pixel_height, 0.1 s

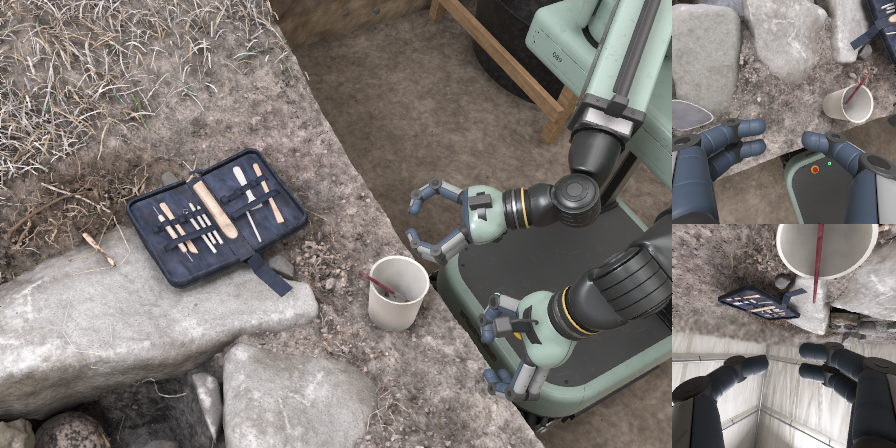R 175 823 589, -90 43 9, -2 16 -99, 29, tips 0 -24 129, 12 23 131, -12 22 131. L 263 801 362, -37 93 6, -12 -11 99, 34, tips 0 26 129, 12 -25 131, -12 -25 131. Camera 986, 6 81 58, 100 -8 0

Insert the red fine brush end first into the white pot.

done
